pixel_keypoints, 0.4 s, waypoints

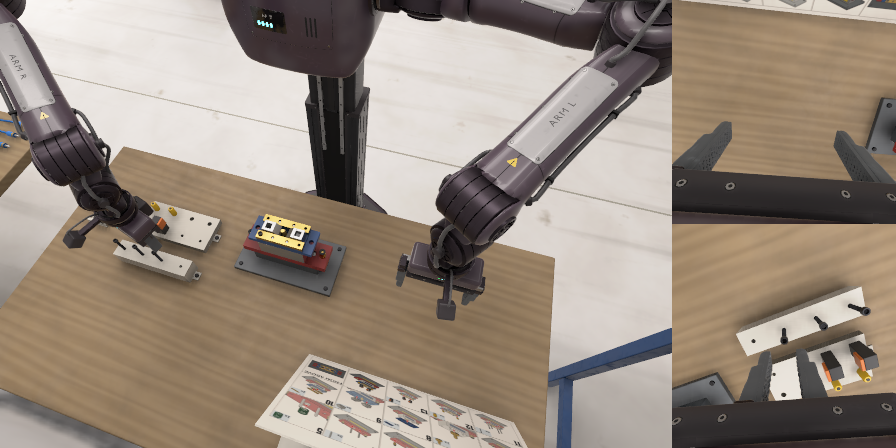R -400 38 836, 2 49 87, -83 -48 29, 26. L 178 119 714, 3 49 87, -95 -25 17, 110. Base. Camera 857, -3 -49 -87

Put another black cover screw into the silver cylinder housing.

R286486510322536509307520508 L609555500 B500500500
